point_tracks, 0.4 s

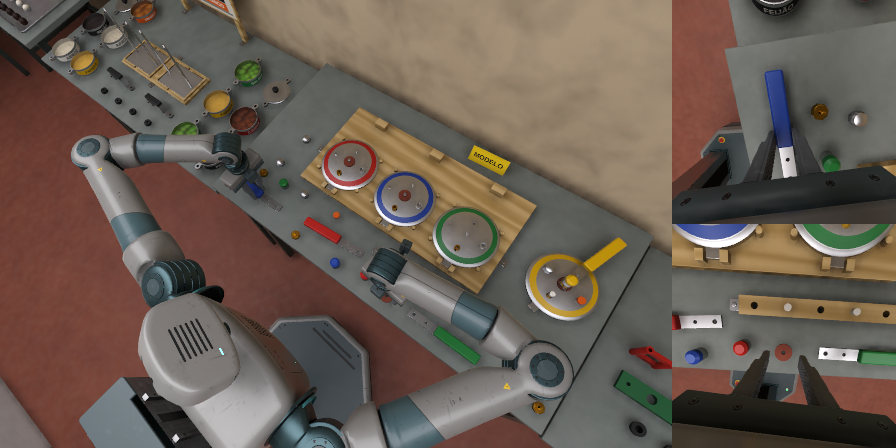R 141 189 1053, 12 37 92, 72 60 -34, 53. L -262 -108 1268, 12 37 92, 62 -76 22, 29. Base. Camera 1961, -12 -37 -92
0: (386.1, 281.6, 0.943)
1: (376.1, 283.0, 1.066)
2: (396.3, 300.4, 1.041)
10: (243.8, 172.8, 1.157)
11: (261.0, 185.0, 1.273)
12: (251.2, 195.9, 1.262)
base: (0.000, 0.000, 0.000)

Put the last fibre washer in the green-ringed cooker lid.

0: (385.6, 284.1, 0.968)
1: (375.9, 285.2, 1.090)
2: (395.7, 302.2, 1.066)
10: (243.8, 172.8, 1.157)
11: (260.1, 186.1, 1.272)
12: (252.3, 194.8, 1.263)
